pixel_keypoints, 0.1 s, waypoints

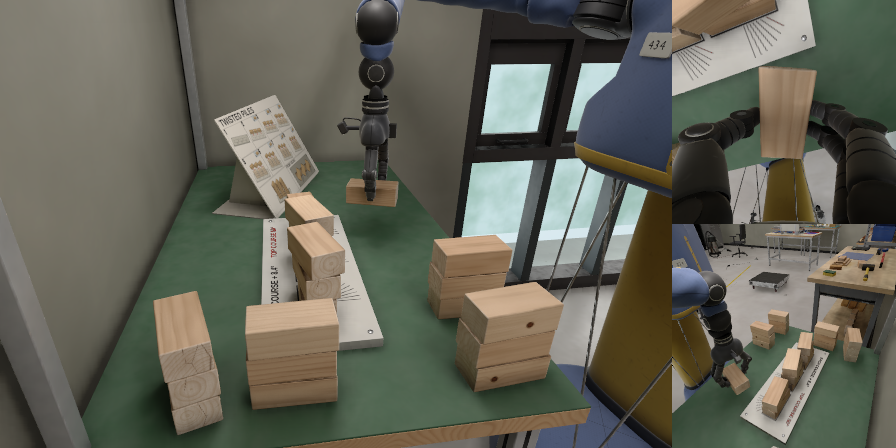R 90 -92 1029, 1 90 43, 22 -42 88, 55, tips 0 -39 176, 15 39 178, -15 39 178. Base. Camera 486, 0 -90 -43

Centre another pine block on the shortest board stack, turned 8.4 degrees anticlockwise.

R526357484521437493529426478t500514497i500490498m500489498 B500501500
